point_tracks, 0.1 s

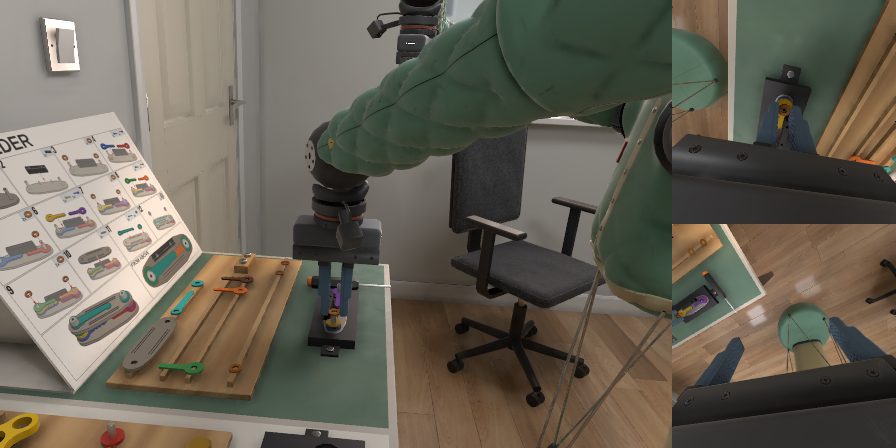R 139 -217 893, -4 95 32, 34 -29 89, 110. L -2 111 664, -4 95 32, -100 -6 7, 15. Base. Camera 1190, 4 -95 -32
0: (416.6, 35.6, 0.854)
1: (403.0, 108.1, 0.835)
2: (417.2, 102.8, 0.951)
10: (337.3, 221.2, 0.626)
11: (321.1, 303.0, 0.666)
12: (346.3, 305.0, 0.663)
base: (0.000, 0.000, 0.000)

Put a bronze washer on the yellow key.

0: (416.5, 35.6, 0.854)
1: (402.9, 108.1, 0.835)
2: (417.1, 102.8, 0.951)
10: (337.2, 221.1, 0.627)
11: (326.3, 303.3, 0.666)
12: (340.8, 304.4, 0.665)
